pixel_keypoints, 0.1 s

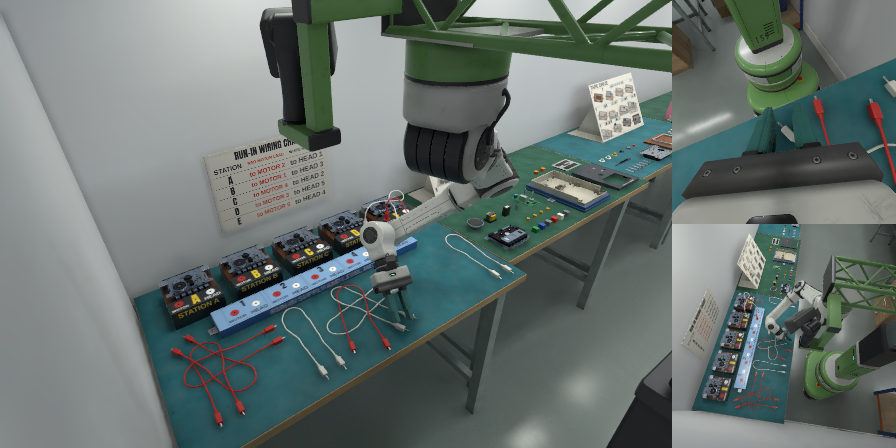R 172 238 1018, 27 93 -26, -95 21 -24, 26. Base. Camera 812, -5 -84 -53

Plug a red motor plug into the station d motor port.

R546577496568639495552646494 B500500500
